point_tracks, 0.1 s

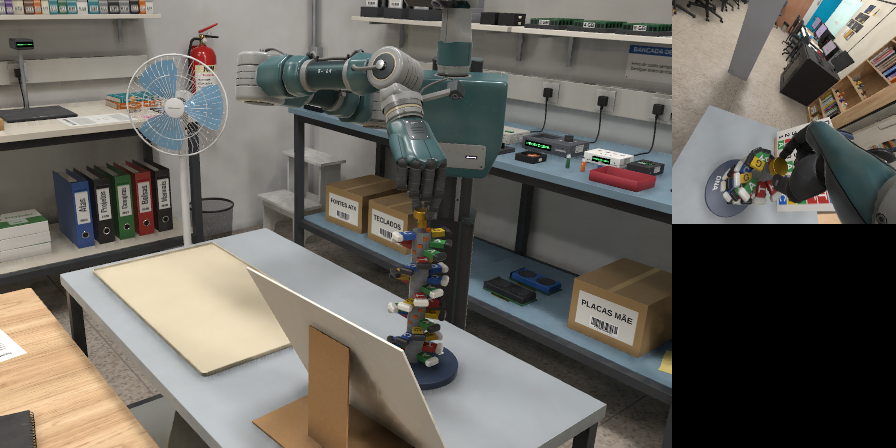R 137 -26 1053, -2 94 33, 30 32 -90, 12, tips 13 28 124, 16 66 125, 7 44 69, -10 42 62, -22 41 56. Base. Camera 1457, 2 -94 -33
0: (427.6, 130.6, 1.014)
1: (418.3, 203.5, 1.067)
2: (426.9, 209.5, 1.039)
3: (0.013, 0.028, 0.124)
4: (0.016, 0.066, 0.125)
5: (0.007, 0.044, 0.069)
6: (-0.010, 0.042, 0.062)
7: (-0.022, 0.041, 0.056)
base: (0.000, 0.000, 0.000)

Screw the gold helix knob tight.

0: (428.0, 130.5, 1.014)
1: (418.3, 203.1, 1.068)
2: (427.4, 209.5, 1.038)
3: (0.015, 0.025, 0.124)
4: (0.015, 0.069, 0.125)
5: (0.007, 0.044, 0.068)
6: (-0.010, 0.042, 0.061)
7: (-0.021, 0.041, 0.055)
